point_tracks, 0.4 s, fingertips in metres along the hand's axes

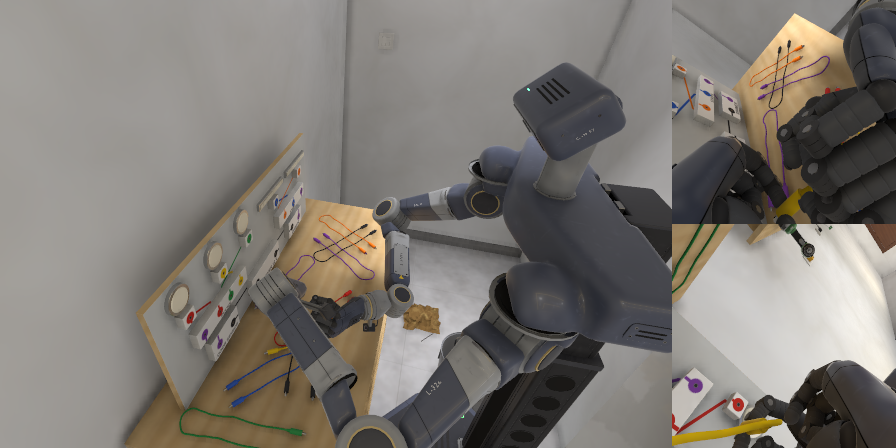R -77 199 836, -94 -33 8, -27 57 -78, 11, tips 17 28 107, 17 65 108, 6 43 74, -10 41 66, -21 39 60. L -108 218 860, -19 76 62, -25 57 -78, 0, tips 18 -35 106, 19 -56 108, 7 -45 63, -10 -43 56, -22 -42 51. Base. Camera 878, 2 -80 -59
0: (350.8, 327.4, 0.826)
1: (304.2, 304.0, 0.848)
2: (299.6, 314.2, 0.824)
3 thumb: (0.017, 0.028, 0.107)
4 index: (0.017, 0.065, 0.108)
5 middle: (0.006, 0.043, 0.074)
6 ring: (-0.010, 0.041, 0.066)
7 little: (-0.021, 0.039, 0.060)
10: (295.8, 281.6, 0.785)
11: (288.0, 318.1, 0.852)
12: (291.0, 311.5, 0.868)
13 thumb: (0.018, -0.035, 0.106)
14 index: (0.019, -0.056, 0.108)
15 middle: (0.007, -0.045, 0.063)
16 ring: (-0.010, -0.043, 0.056)
17 little: (-0.022, -0.042, 0.051)
base: (0.000, 0.000, 0.000)

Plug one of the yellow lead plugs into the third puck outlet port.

0: (350.4, 329.3, 0.825)
1: (303.6, 305.9, 0.847)
2: (299.1, 316.2, 0.822)
5 middle: (0.006, 0.044, 0.074)
7 little: (-0.020, 0.039, 0.060)
10: (296.2, 280.7, 0.783)
11: (288.6, 317.4, 0.850)
12: (291.7, 311.0, 0.866)
13 thumb: (0.018, -0.040, 0.104)
14 index: (0.020, -0.051, 0.105)
15 middle: (0.007, -0.044, 0.063)
16 ring: (-0.011, -0.042, 0.056)
17 little: (-0.022, -0.042, 0.050)
